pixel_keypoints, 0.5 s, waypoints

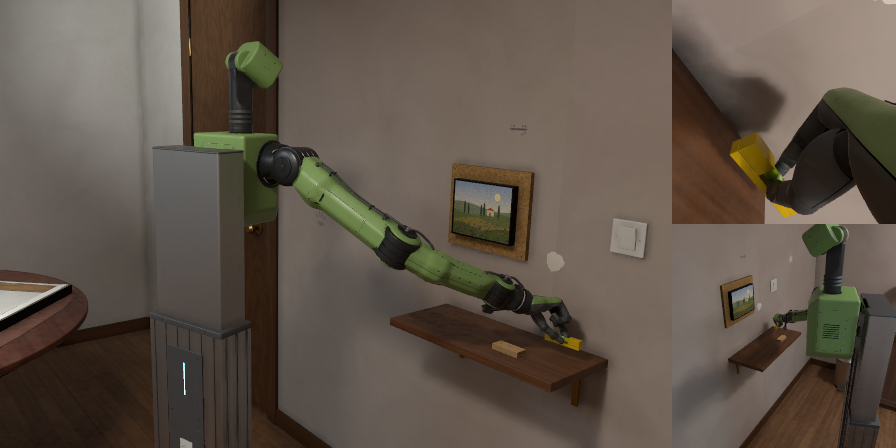R 581 286 1627, 55 83 -8, 75 -45 48, 1, tips 15 33 124, 16 55 126, 7 43 67, -10 41 59. Base. Camera 1517, 2 -98 -19

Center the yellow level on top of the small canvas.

R669532554700581533703578532t501507498i501493498m500500500r500500500 B500500500
